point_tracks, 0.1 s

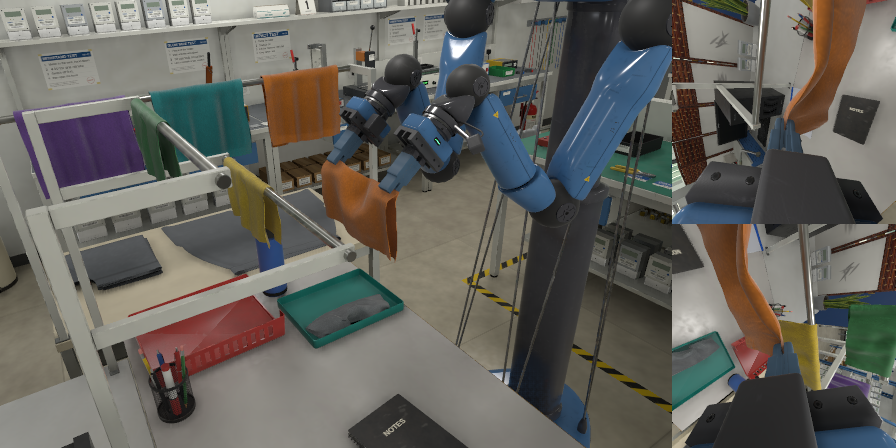R 1 -131 985, -61 79 -3, -61 -49 -62, 3. L 93 -64 842, -61 79 -4, 60 50 63, 3. Base. Camera 834, -5 -89 -45
0: (371.4, 111.9, 0.989)
1: (338.7, 161.5, 0.992)
2: (332.0, 155.1, 0.978)
10: (431.0, 131.5, 0.846)
11: (392.5, 189.3, 0.849)
12: (385.5, 182.2, 0.835)
base: (0.000, 0.000, 0.000)

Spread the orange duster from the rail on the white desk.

0: (368.7, 125.4, 1.004)
1: (337.8, 175.1, 1.010)
2: (331.6, 170.0, 0.997)
10: (427.3, 147.9, 0.862)
11: (390.4, 205.2, 0.866)
12: (384.1, 199.6, 0.854)
